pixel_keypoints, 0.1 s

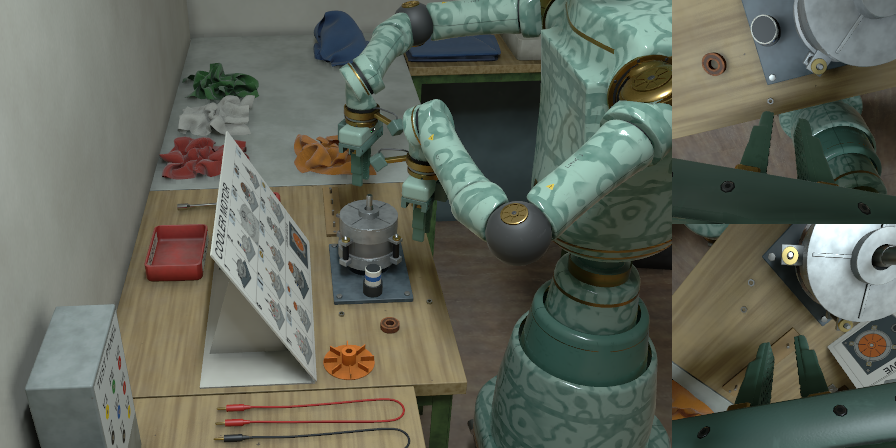R 50 -96 1650, 0 85 52, -44 47 -77, 22. L 155 11 1485, 0 84 54, 41 -49 77, 22. Base. Camera 946, -1 -85 -53

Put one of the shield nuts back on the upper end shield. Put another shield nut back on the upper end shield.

R535349524537422524531435523 L600448497597524497593543496 B500500500
